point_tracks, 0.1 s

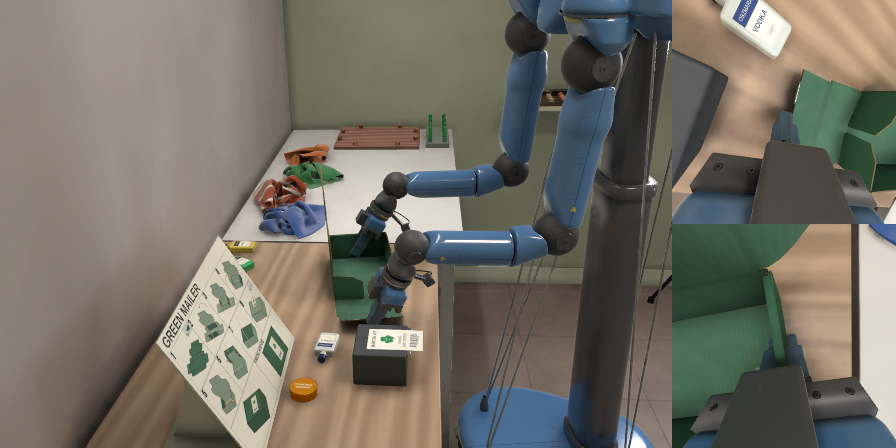R 56 75 1963, -49 81 32, -6 -40 92, 13. L 88 220 1593, -33 76 55, -13 -62 78, 0. Base. Camera 871, -4 -92 -39
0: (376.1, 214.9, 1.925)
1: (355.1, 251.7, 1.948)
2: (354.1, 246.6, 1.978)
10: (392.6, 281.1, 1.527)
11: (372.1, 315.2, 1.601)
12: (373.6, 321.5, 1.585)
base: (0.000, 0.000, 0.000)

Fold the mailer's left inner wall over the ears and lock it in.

0: (376.4, 218.1, 1.929)
1: (354.5, 253.8, 1.955)
2: (353.8, 250.2, 1.977)
10: (392.5, 277.9, 1.528)
11: (371.6, 310.2, 1.606)
12: (372.6, 316.6, 1.590)
